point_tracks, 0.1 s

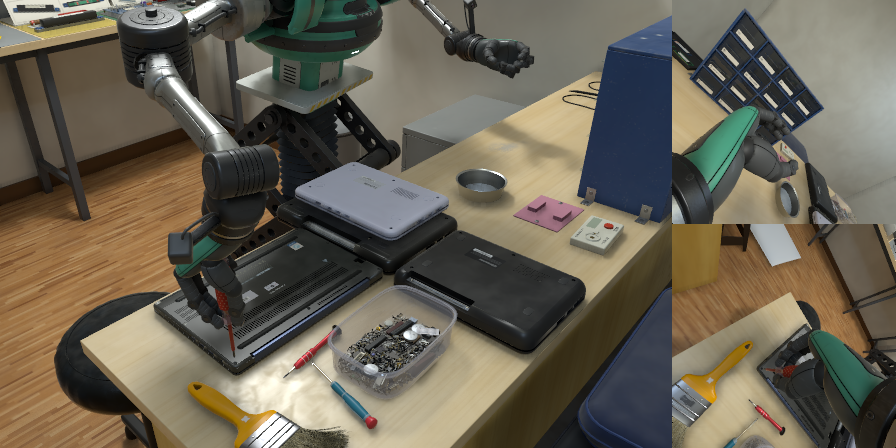R -138 116 765, 29 83 48, -86 1 51, 10, tips 16 32 124, 23 59 126, 6 56 125, -10 44 56, -22 42 50. L 373 -357 1316, -19 52 -83, -98 -5 20, 42, tips 15 -18 124, 23 -75 126, 6 -75 125, -10 -40 66, -21 -39 60. Base. Camera 584, -2 -86 -51
0: (187.2, 237.3, 0.707)
1: (235.4, 315.4, 0.757)
2: (217.1, 313.8, 0.772)
3: (0.016, 0.032, 0.124)
4: (0.023, 0.059, 0.126)
5: (0.006, 0.056, 0.125)
6: (-0.010, 0.044, 0.056)
7: (-0.022, 0.042, 0.050)
10: (504.2, 43.8, 1.416)
11: (491.7, 59.2, 1.322)
12: (521.0, 59.2, 1.310)
13: (0.015, -0.018, 0.124)
14: (0.023, -0.075, 0.126)
15: (0.006, -0.075, 0.125)
16: (-0.010, -0.040, 0.066)
17: (-0.021, -0.039, 0.060)
base: (0.000, 0.000, 0.000)

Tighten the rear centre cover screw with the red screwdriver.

0: (185.8, 243.2, 0.697)
1: (233.5, 313.2, 0.763)
2: (218.5, 316.2, 0.767)
3: (0.017, 0.050, 0.118)
4: (0.021, 0.048, 0.122)
5: (0.006, 0.051, 0.123)
7: (-0.021, 0.042, 0.050)
10: (504.2, 43.9, 1.416)
11: (491.7, 59.2, 1.323)
12: (521.1, 59.3, 1.311)
13: (0.015, -0.018, 0.125)
16: (-0.010, -0.041, 0.066)
